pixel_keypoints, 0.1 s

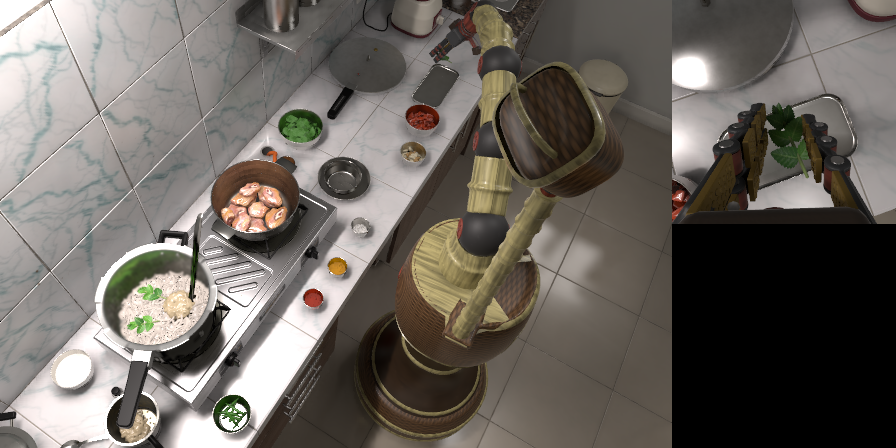R 379 -622 2097, -33 18 93, 75 -55 37, 34. Base. Camera 1618, 4 -52 -85

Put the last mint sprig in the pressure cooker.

R619221497597249498605241496 B500500500
